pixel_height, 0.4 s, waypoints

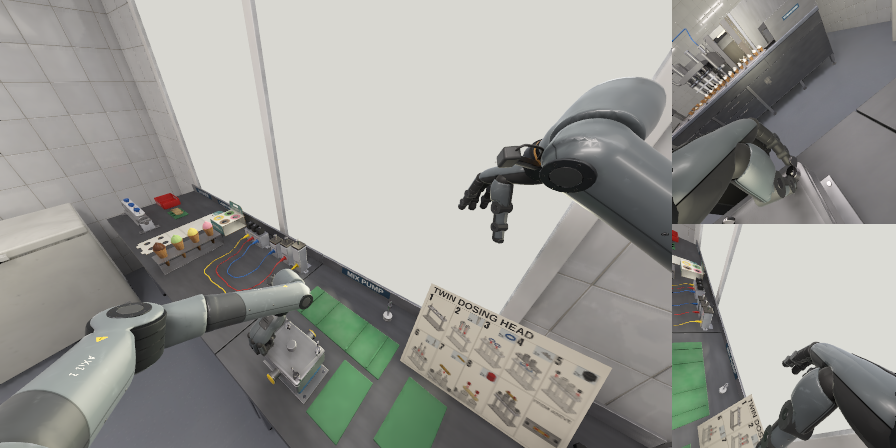R 292 237 381, 0 100 0, 4 0 100, 96, tips 17 -13 122, 29 106 123, 6 107 125, -18 107 121. L -218 697 378, 0 100 -1, 64 0 77, 6, tips 17 -31 123, 25 -62 125, 6 -44 75, -13 -40 67. Base. Camera 836, 0 55 84, 100 0 0

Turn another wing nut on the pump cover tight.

R481217599 L265343141500456502505t500504500i500497500m500500500r500500500 B500500500
